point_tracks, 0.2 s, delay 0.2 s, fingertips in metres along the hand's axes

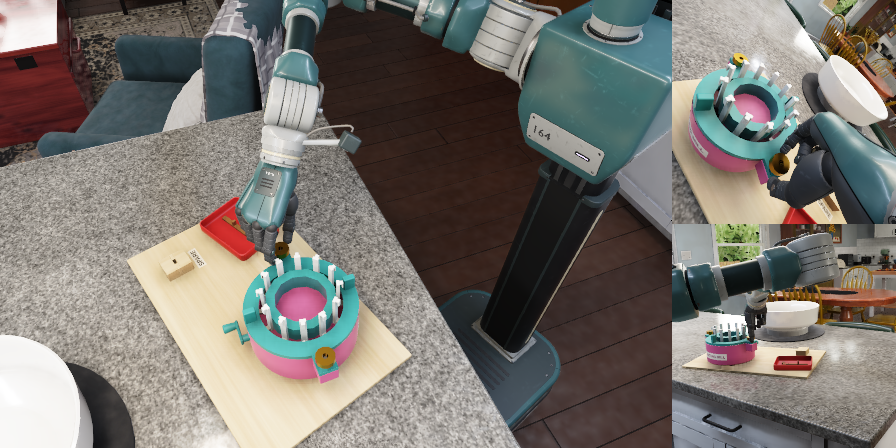R -89 37 789, 2 71 70, -40 65 -65, 19, tips 15 23 124, 15 71 125, 6 44 74, -10 40 65, -22 40 58. Base. Camera 721, -1 -66 -75
0: (270.5, 189.1, 0.704)
1: (284.8, 237.9, 0.802)
2: (273.2, 254.8, 0.776)
3 thumb: (0.015, 0.023, 0.124)
4 index: (0.015, 0.071, 0.125)
5 middle: (0.006, 0.044, 0.074)
6 ring: (-0.010, 0.040, 0.065)
7 little: (-0.022, 0.040, 0.058)
base: (0.000, 0.000, 0.000)

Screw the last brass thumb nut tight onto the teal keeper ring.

0: (269.8, 188.9, 0.704)
1: (283.7, 239.0, 0.799)
2: (273.6, 253.2, 0.778)
3 thumb: (0.015, 0.027, 0.124)
4 index: (0.015, 0.067, 0.125)
7 little: (-0.021, 0.039, 0.059)
